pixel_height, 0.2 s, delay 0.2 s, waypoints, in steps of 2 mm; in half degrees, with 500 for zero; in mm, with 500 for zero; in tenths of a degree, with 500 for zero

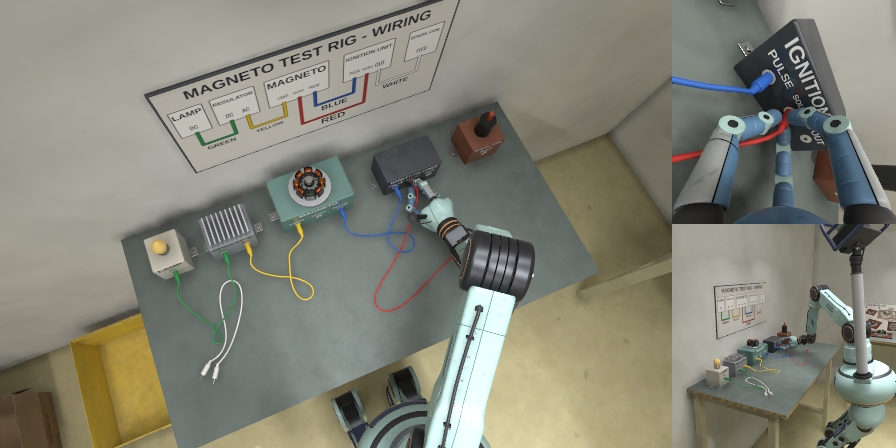R 223 1142 488, -40 37 84, 70 -46 54, 8, tips 0 -12 146, 11 6 144, -11 5 145. Base. Camera 2003, 1 95 32, 100 -1 0

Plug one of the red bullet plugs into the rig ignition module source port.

R415187430500500500507t500496500i503502500m497502500 B499500500
